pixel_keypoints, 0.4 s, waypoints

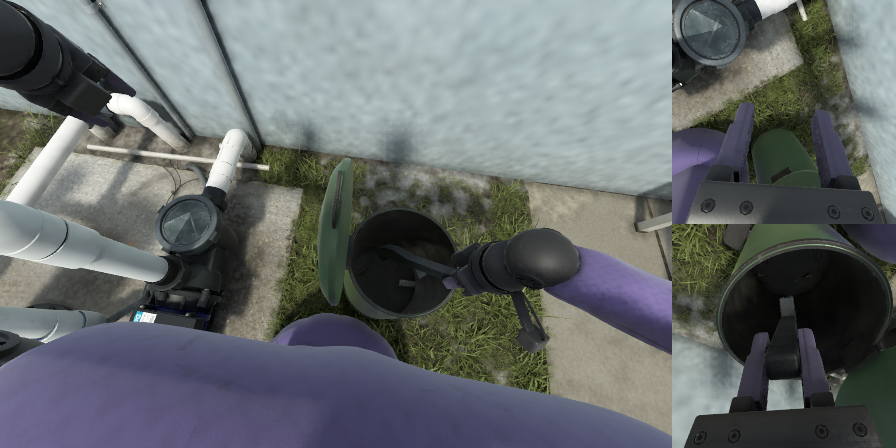R 209 94 447, -6 32 94, -86 46 -21, 21. L -296 -159 336, -11 -4 99, 64 -76 4, 44. Camera 901, 0 -36 -93

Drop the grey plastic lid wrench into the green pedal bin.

R622602711595598661587604674 L167228500291291500258345500
